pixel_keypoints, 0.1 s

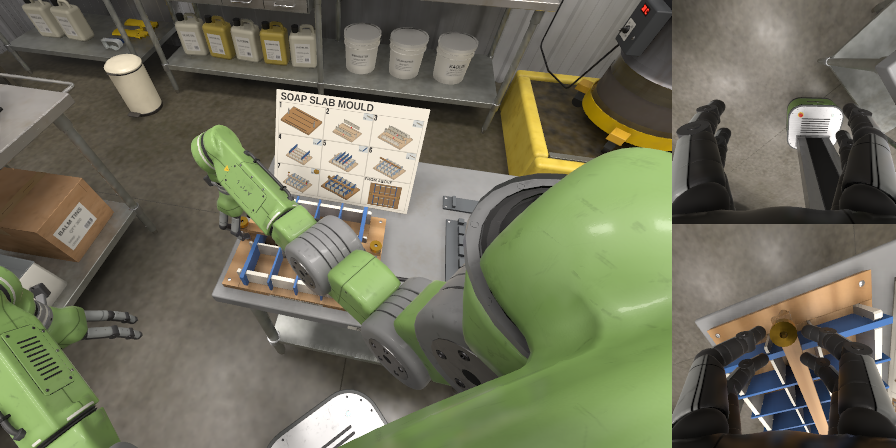R -228 0 822, 0 57 82, 50 -71 49, 39, tips 18 -27 147, 18 28 147, -18 27 146, -18 -27 146. L -468 239 615, 0 57 82, 84 -45 31, 126, tips 18 74 147, 18 -74 147, -18 -74 147, -18 74 147. Base. Head -33 55. Camera 770, 0 -57 -82

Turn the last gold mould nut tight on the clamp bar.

R400452503408509503416486502t500501500i500500500m500500500r500500500 L212656500 B500500500
